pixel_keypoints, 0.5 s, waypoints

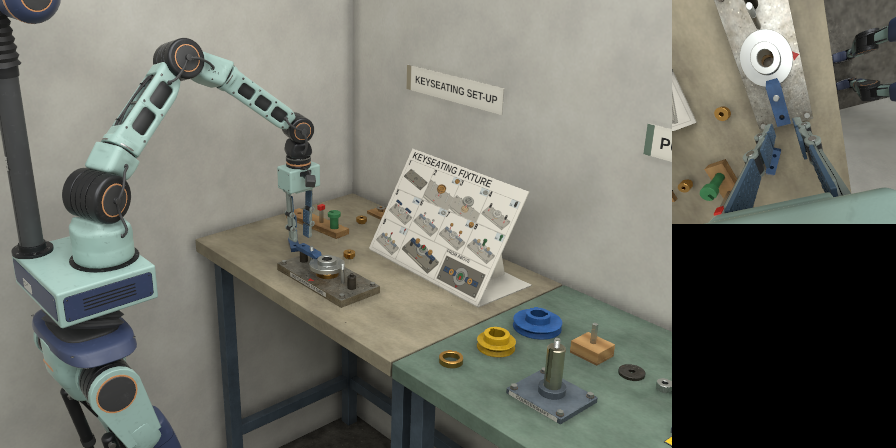R -94 18 2233, 1 92 39, -78 25 -57, 34. Base. Camera 988, -1 -92 -39

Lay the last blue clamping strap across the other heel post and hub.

R446427521457487520440494521 B500500500
